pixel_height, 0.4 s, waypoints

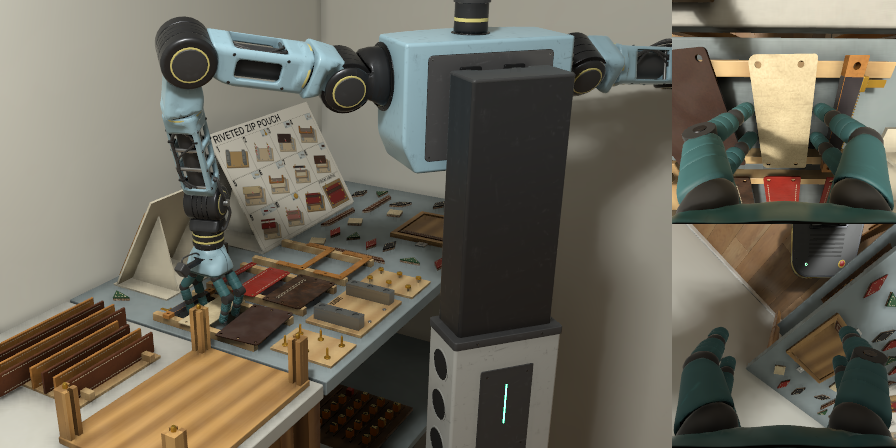R 423 544 1806, 0 100 0, -95 0 -31, 112, tips 19 -66 131, 19 66 131, -19 66 131, -19 -66 131. L -240 716 1430, 0 100 0, -86 0 52, 61, tips 19 38 131, 19 -39 131, -19 -39 131, -19 39 131. Base. Camera 739, 0 35 94, 100 0 0

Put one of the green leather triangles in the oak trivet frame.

R519166195500500500500t500500500i500500500m500500500r500500500 L212295050500500500501t500500500i500500500m500499500r500500500 B500500500
